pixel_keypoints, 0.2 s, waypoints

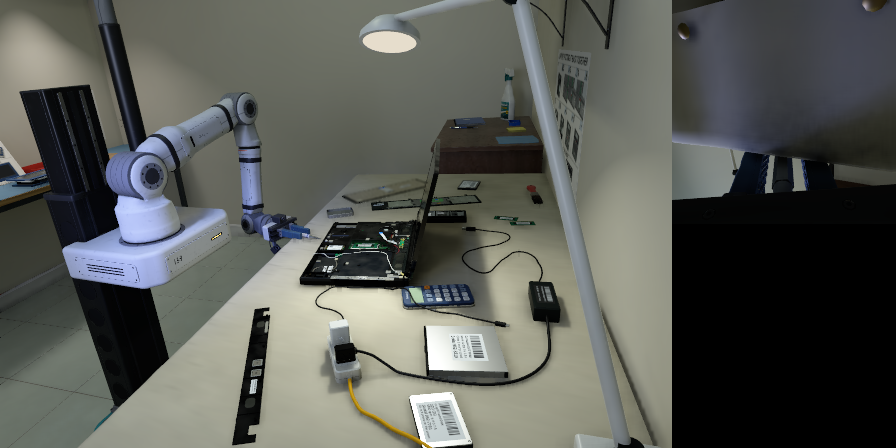R -103 29 1360, 78 15 -61, 62 -33 71, 26. Base. Camera 505, -9 -93 -35

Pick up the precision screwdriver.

R439504500464515507468512494 B500500500
